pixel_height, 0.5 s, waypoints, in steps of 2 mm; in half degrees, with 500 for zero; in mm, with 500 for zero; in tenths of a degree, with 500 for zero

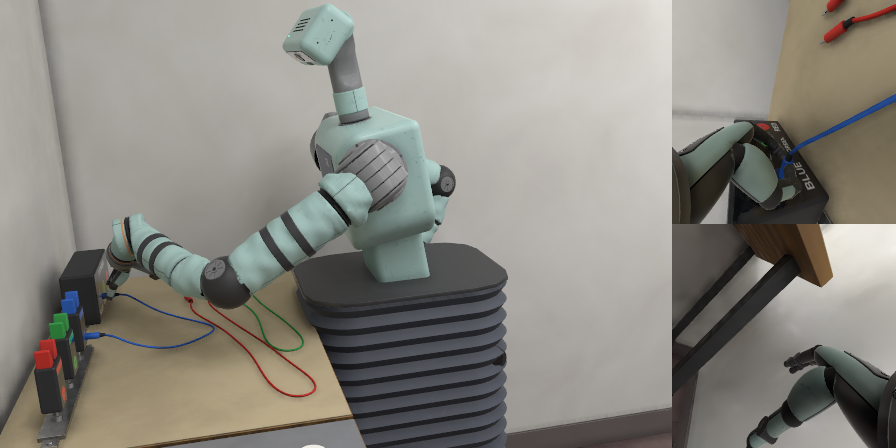R -43 735 1750, -36 91 21, -79 -42 44, 81, tips 13 -10 103, 18 89 104, 3 90 105. L -511 512 1408, -51 85 -8, 15 0 -99, 2, tips 16 -28 90, 16 -48 91, 5 -37 53. Base. Camera 1358, -1 26 97, 100 5 0

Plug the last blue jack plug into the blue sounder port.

R333320311500500500500t500500500i500500500m500500500 L102297423500500500499t501479487i504519485m500500500 B500500500
